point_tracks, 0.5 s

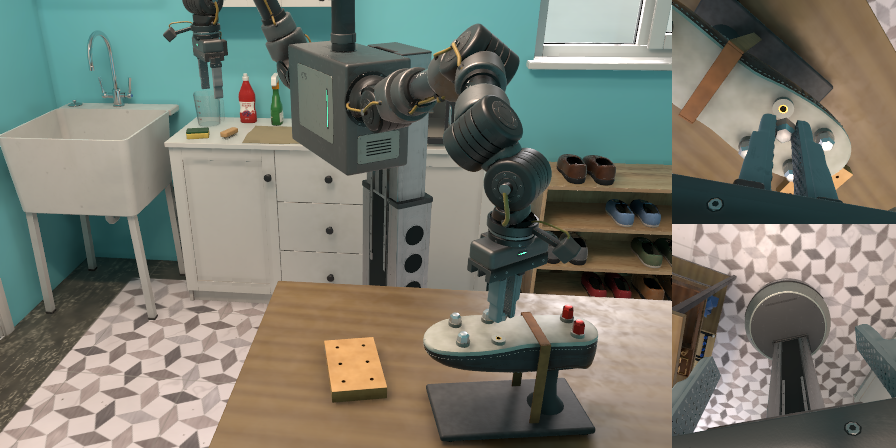R -306 -334 1517, 1 91 42, -44 -37 82, 110. L 247 129 917, 1 91 42, -87 22 -45, 15. Camera 726, -1 -91 -42
0: (205.7, 37.0, 1.467)
1: (218.1, 92.7, 1.464)
2: (203.8, 82.6, 1.570)
10: (509.7, 237.0, 0.867)
11: (492.2, 312.7, 0.909)
12: (509.6, 306.2, 0.925)

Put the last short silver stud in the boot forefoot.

0: (205.8, 37.0, 1.467)
1: (218.2, 92.6, 1.464)
2: (203.9, 82.5, 1.570)
10: (508.5, 252.0, 0.877)
11: (492.6, 325.7, 0.920)
12: (507.1, 320.0, 0.934)
